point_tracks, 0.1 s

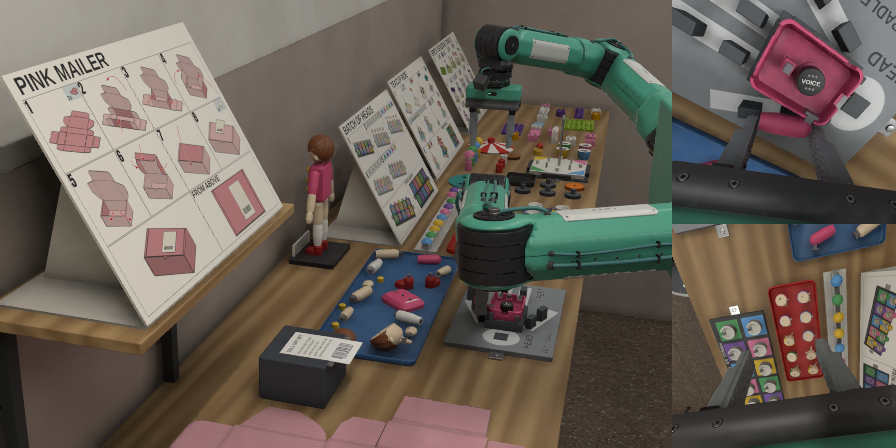R 331 -178 2010, 0 94 35, -96 -11 28, 64. L 259 142 1736, -3 94 35, 8 35 -93, 54. Base. Camera 773, 1 -94 -34
0: (493.4, 84.2, 1.969)
1: (509.6, 141.3, 1.999)
2: (470.3, 138.1, 2.022)
10: (481.0, 239.3, 1.694)
11: (480.0, 308.5, 1.701)
12: (471.3, 291.6, 1.770)
base: (0.000, 0.000, 0.000)

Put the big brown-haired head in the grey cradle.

10: (481.1, 233.5, 1.690)
11: (480.0, 303.0, 1.697)
12: (471.5, 286.2, 1.766)
